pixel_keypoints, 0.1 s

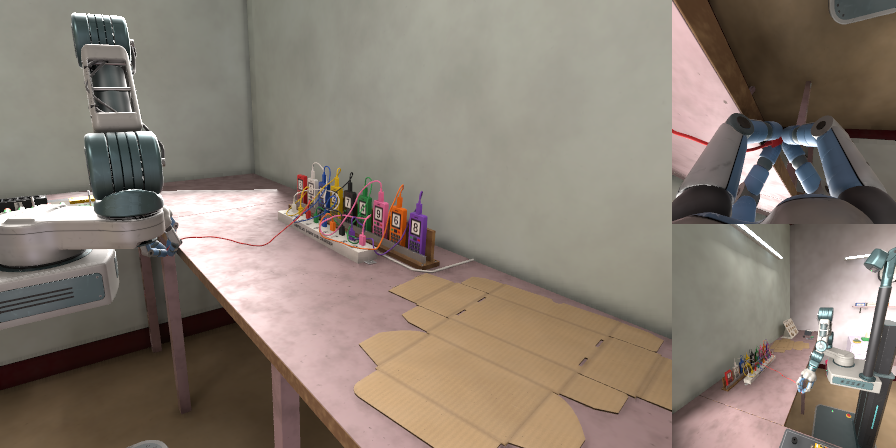R -460 70 1189, 8 74 67, -93 -19 32, 7, tips 0 -16 155, 9 0 153, 0 10 153, -18 0 156. Base. Camera 416, 1 -95 -30

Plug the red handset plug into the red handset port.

R313477500332530498326529496t500516491i482500487m500480486r528500482 B500500500
